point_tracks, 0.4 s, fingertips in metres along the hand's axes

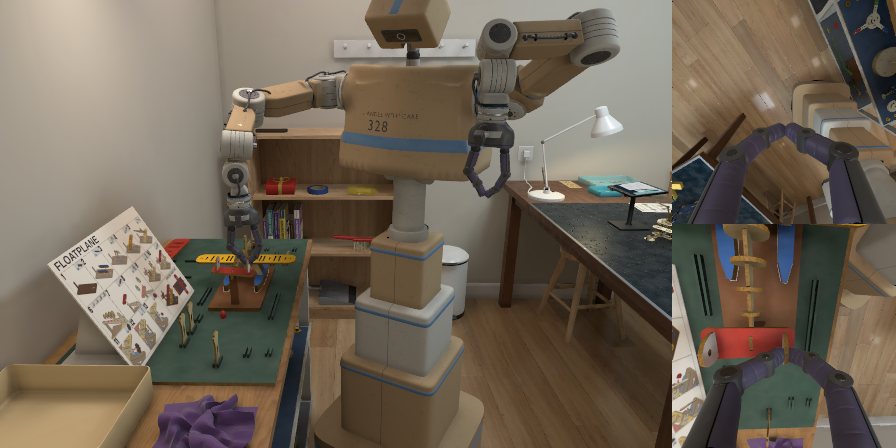R -238 94 1359, 7 95 32, 100 -5 -5, 0, tips 0 -5 144, 0 8 146. L 321 -71 1087, 1 95 31, -85 -16 50, 0, tips 0 9 145, 0 -5 146. Base. Camera 667, -1 -95 -31
0: (240.2, 215.4, 1.321)
1: (242.2, 258.3, 1.359)
2: (249.6, 257.9, 1.358)
3 thumb: (0.000, -0.005, 0.144)
4 index: (0.000, 0.008, 0.146)
10: (490.2, 133.3, 1.049)
11: (480.7, 189.2, 1.092)
12: (490.1, 190.4, 1.082)
13 thumb: (0.000, 0.009, 0.145)
14 index: (0.000, -0.005, 0.146)
base: (0.000, 0.000, 0.000)

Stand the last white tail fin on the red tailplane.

0: (243.5, 216.4, 1.321)
1: (242.7, 259.1, 1.360)
2: (250.3, 259.1, 1.359)
3 thumb: (0.000, 0.020, 0.127)
4 index: (0.000, -0.033, 0.115)
10: (490.2, 133.4, 1.049)
11: (480.6, 189.2, 1.092)
12: (490.1, 190.4, 1.082)
13 thumb: (0.000, 0.006, 0.144)
14 index: (0.000, -0.001, 0.144)
